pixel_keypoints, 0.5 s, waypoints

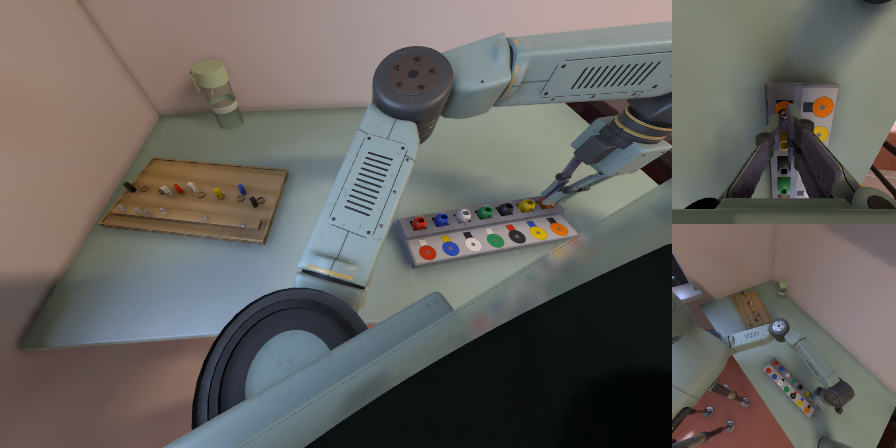R 454 -62 465, 0 54 84, 19 83 -53, 6. Base. Head -27 57. Camera 428, 0 -54 -84

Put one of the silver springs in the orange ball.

R774384506709446510722465499 B500500500
